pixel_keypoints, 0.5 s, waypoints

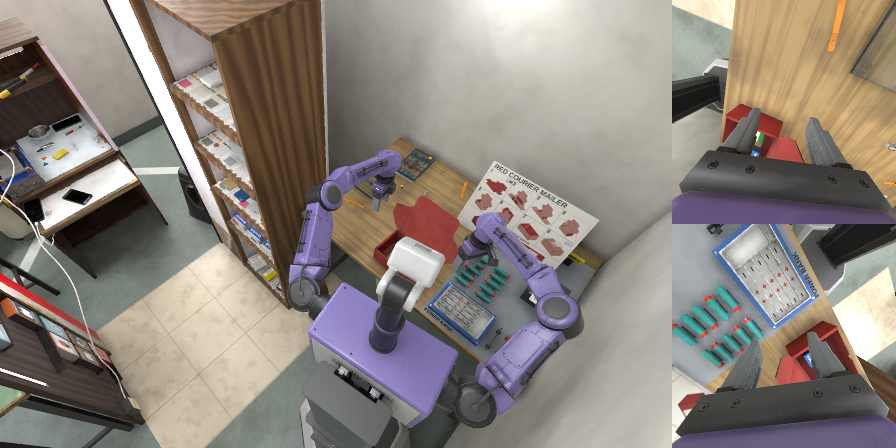R 450 144 1267, -14 68 72, -92 17 -35, 64. L 177 -84 1451, -5 69 73, 57 -58 58, 64. Base. Camera 1442, 0 -58 -82

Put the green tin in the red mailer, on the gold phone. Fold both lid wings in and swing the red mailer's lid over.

R642527500636556500617564499 L559424506557453503544465506 B500500500
